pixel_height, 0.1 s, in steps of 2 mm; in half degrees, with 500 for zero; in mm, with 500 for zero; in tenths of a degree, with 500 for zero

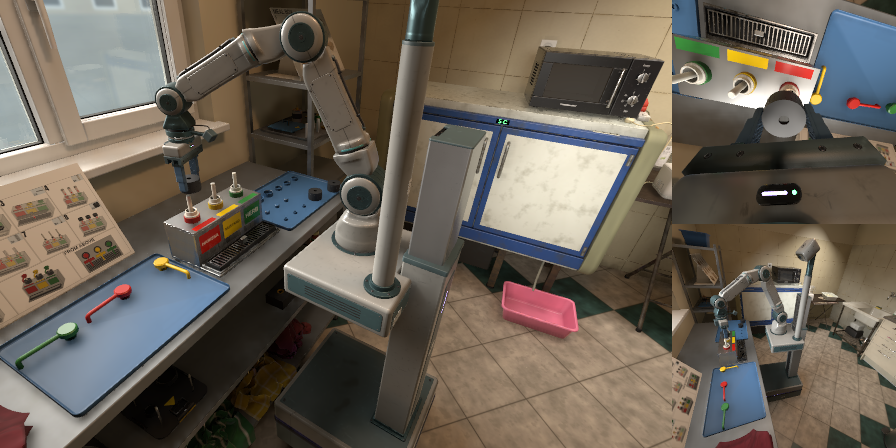R -387 436 901, 0 100 1, -17 1 -99, 55. Base. Camera 1483, 2 52 85, 100 -5 0

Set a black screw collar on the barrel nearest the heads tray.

R185183522500488500490 B500500500
